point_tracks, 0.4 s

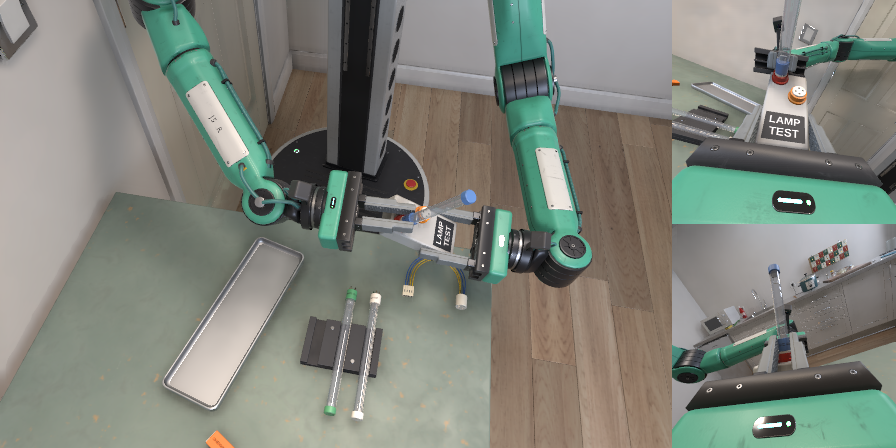R 103 -9 762, 98 12 -15, -17 92 -36, 17. L 150 14 827, -98 -20 5, 21 -90 38, 62. Camera 824, 2 -58 -82
0: (325.0, 207.6, 0.780)
1: (406.7, 205.5, 0.768)
2: (403.6, 228.8, 0.755)
10: (504.2, 247.0, 0.821)
11: (432.6, 208.7, 0.843)
12: (425.4, 255.4, 0.812)

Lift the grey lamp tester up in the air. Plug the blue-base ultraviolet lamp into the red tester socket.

0: (324.5, 207.3, 0.778)
1: (407.2, 198.2, 0.772)
2: (402.5, 235.8, 0.750)
10: (503.5, 246.9, 0.821)
11: (431.6, 211.1, 0.842)
12: (425.1, 252.0, 0.815)
